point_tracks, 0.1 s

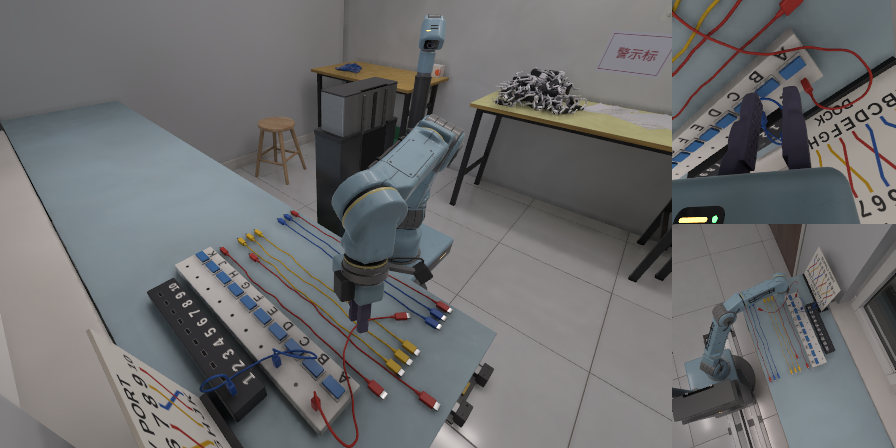R 40 156 483, -3 92 38, 38 36 -85, 19. Base. Camera 555, 2 -80 -60
0: (364.7, 254.3, 0.438)
1: (354.7, 313.8, 0.500)
2: (365.7, 329.4, 0.466)
base: (0.000, 0.000, 0.000)

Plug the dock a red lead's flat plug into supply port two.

0: (357.3, 247.7, 0.450)
1: (357.1, 305.0, 0.515)
2: (365.4, 320.0, 0.481)
